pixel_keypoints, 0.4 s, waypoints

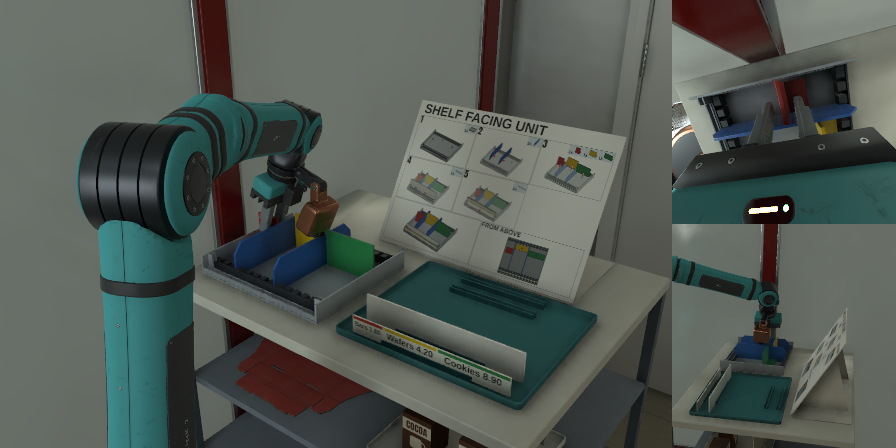R -127 -2 1425, -23 77 60, 65 -33 68, 28. Camera 658, -2 -91 -42

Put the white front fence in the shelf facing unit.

R446409494426489494444477494
